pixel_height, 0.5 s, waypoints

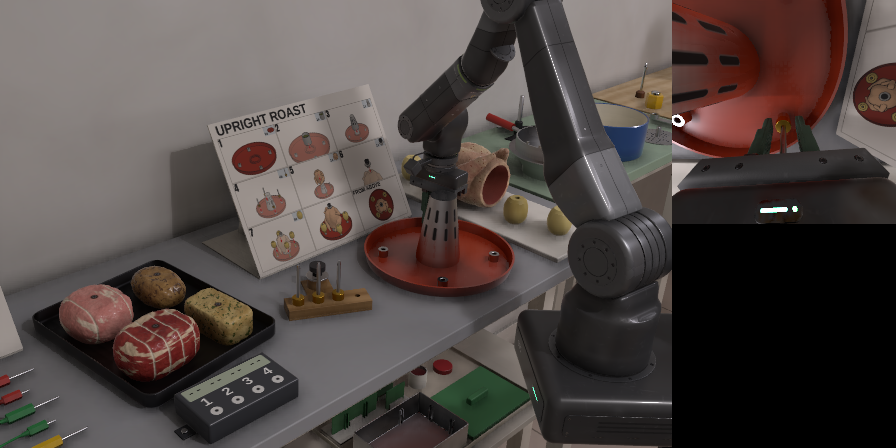R 223 730 1485, 0 100 0, -75 0 66, 32. Camera 763, 1 45 89, 100 -2 0

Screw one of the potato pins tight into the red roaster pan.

R434220033500458500478
